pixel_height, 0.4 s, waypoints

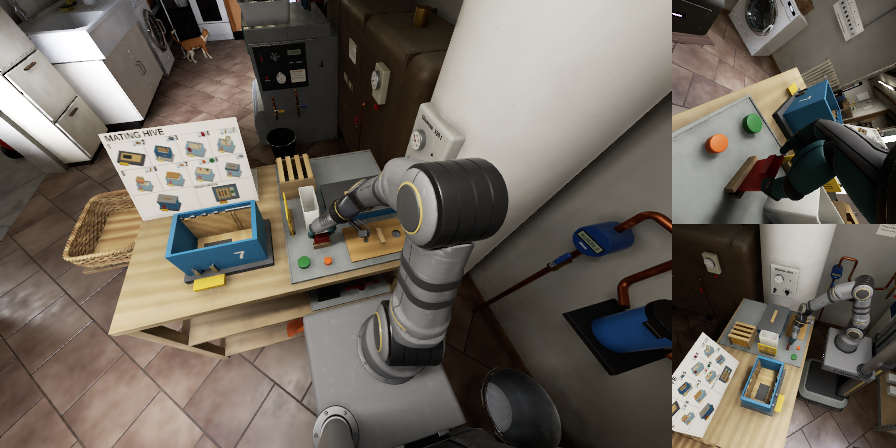R -44 597 385, -6 97 24, -97 0 -24, 24, tips 13 14 104, 13 66 105, 5 36 63. Base. Camera 695, 0 81 58, 100 0 0

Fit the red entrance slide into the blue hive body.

R321236085499499499504t500497500i499502500m500500500 B500501500
